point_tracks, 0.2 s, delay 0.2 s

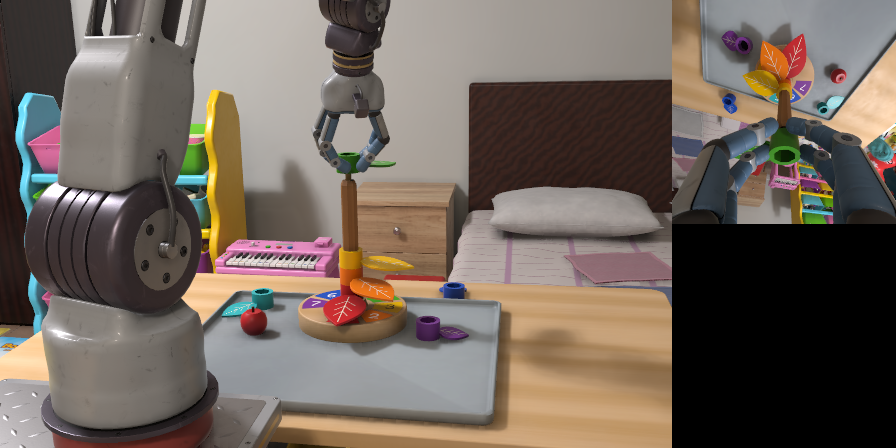R 23 -100 1279, -1 84 54, -98 8 -15, 8, tips 18 -13 144, 18 10 143, -18 24 146, -18 -23 147. Base. Camera 504, -3 -97 -25
0: (351.4, 86.9, 1.214)
1: (358.2, 158.2, 1.281)
2: (340.8, 159.4, 1.276)
3: (0.018, -0.013, 0.144)
4: (0.018, 0.010, 0.143)
5: (-0.018, 0.024, 0.146)
6: (-0.018, -0.023, 0.147)
base: (0.000, 0.000, 0.000)

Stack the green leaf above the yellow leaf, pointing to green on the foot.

0: (352.1, 109.5, 1.222)
1: (358.7, 179.1, 1.289)
2: (341.7, 180.4, 1.285)
3: (0.018, -0.013, 0.143)
4: (0.018, 0.010, 0.142)
5: (-0.018, 0.010, 0.142)
6: (-0.018, -0.009, 0.143)
